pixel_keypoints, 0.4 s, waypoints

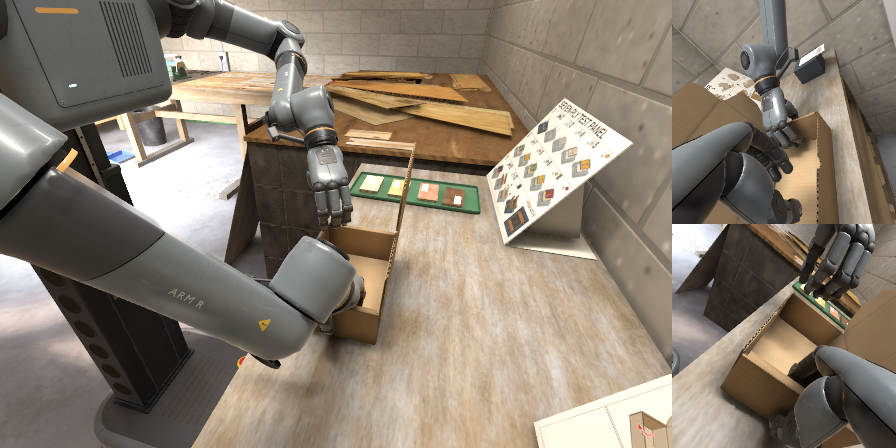R -6 163 539, -1 84 54, 33 -50 80, 13, tips 17 33 122, 25 62 124, 6 63 124, -14 68 121. L -21 -12 634, 6 88 46, -25 -43 86, 30, tips 16 -24 123, 26 -70 125, 6 -70 125, -15 -70 121. Base. Camera 454, 0 -85 -53

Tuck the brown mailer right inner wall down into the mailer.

R496561501493651510498637491t501512496i499491497m500494498r500498500 L454415439461502438472514440t500500500i500500500m500500500r500500500 B500500500
